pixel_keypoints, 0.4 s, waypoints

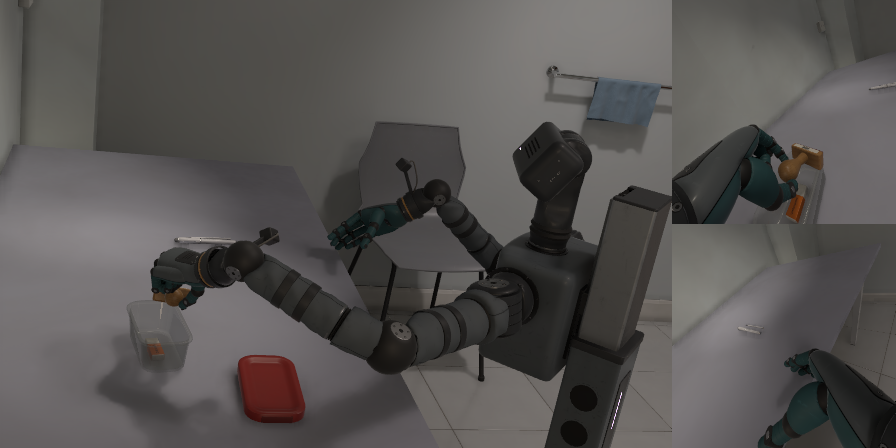R 28 37 2001, -65 65 -39, -58 -11 81, 96, tips 15 -12 123, 21 106 124, 4 106 125, -13 107 122, -28 104 102. L -274 121 1530, -32 68 66, 77 59 -24, 15, tips 15 -26 124, 16 -66 126, 6 -45 63, -10 -43 56, -22 -42 51. Camera 1535, 15 -93 -34

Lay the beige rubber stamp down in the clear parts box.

R546471500528528500497519500 L340539488332611493322601489t502484496i502516495m500500500r500500500l501501501
